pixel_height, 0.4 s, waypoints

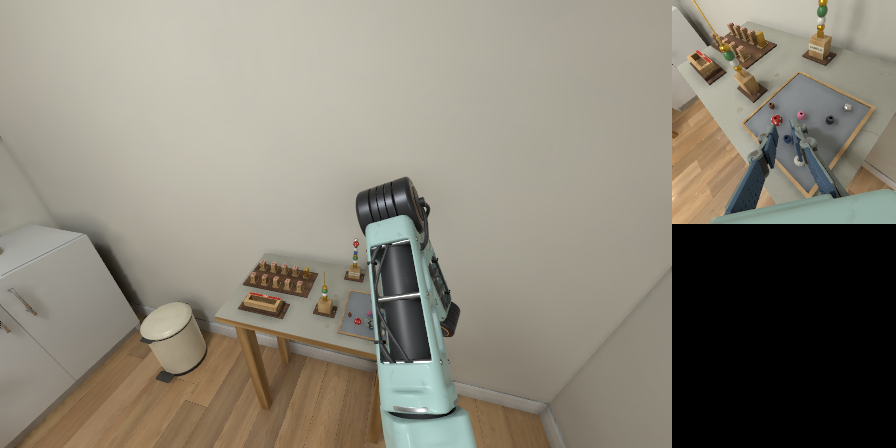R 122 698 549, -47 70 54, 76 0 65, 24. Base. Camera 754, 0 52 85, 100 0 0

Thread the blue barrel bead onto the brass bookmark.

R373318056500500500500 B500500500
